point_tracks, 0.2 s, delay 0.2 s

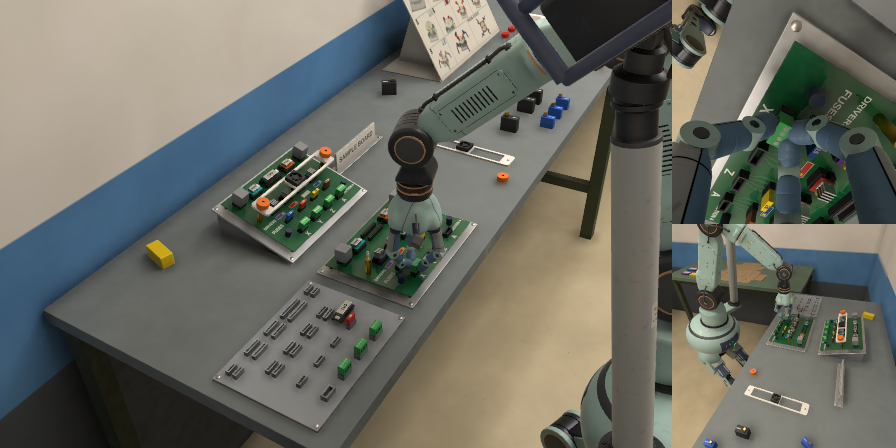R 140 69 1233, 6 81 59, -84 -27 47, 5, tips 0 -14 145, 5 8 143, -4 8 142. Base. Camera 820, -6 -81 -59
0: (413.5, 206.1, 1.162)
1: (419.6, 263.6, 1.227)
2: (407.0, 259.3, 1.238)
3: (0.000, -0.014, 0.145)
4: (0.005, 0.008, 0.143)
5: (-0.004, 0.008, 0.142)
base: (0.000, 0.000, 0.000)

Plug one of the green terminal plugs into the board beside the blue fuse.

0: (413.5, 205.5, 1.161)
1: (420.0, 263.1, 1.226)
2: (406.6, 258.6, 1.238)
3: (0.000, -0.016, 0.145)
4: (0.007, 0.009, 0.143)
5: (-0.006, 0.009, 0.142)
